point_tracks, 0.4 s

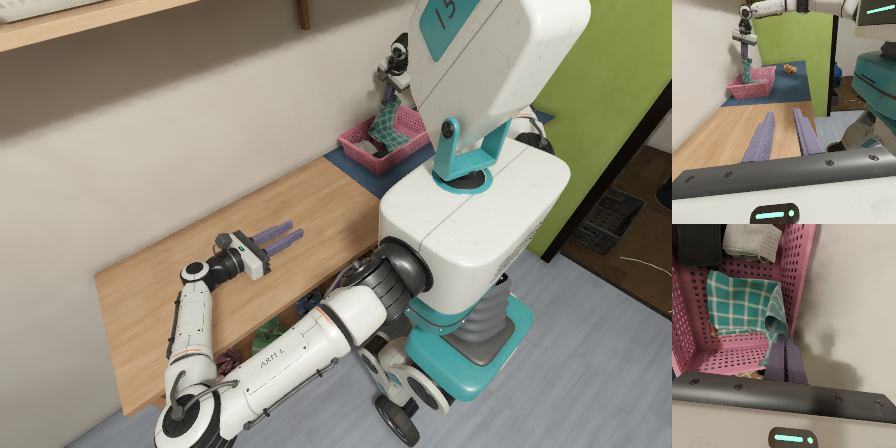R 203 -496 1214, -5 30 95, -62 -76 20, 2. L -113 15 794, 70 -40 59, 71 49 -51, 33. Base. Camera 773, -9 -66 -75
0: (392.0, 77.9, 1.100)
1: (387.0, 102.3, 1.212)
2: (383.4, 98.5, 1.216)
10: (253.3, 249.3, 0.723)
11: (298.9, 233.9, 0.780)
12: (286.2, 224.0, 0.807)
base: (0.000, 0.000, 0.000)

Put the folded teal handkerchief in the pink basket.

0: (387.8, 83.8, 1.132)
1: (382.7, 106.4, 1.245)
2: (379.6, 103.1, 1.249)
10: (253.3, 249.3, 0.723)
11: (298.8, 233.8, 0.780)
12: (286.1, 223.9, 0.808)
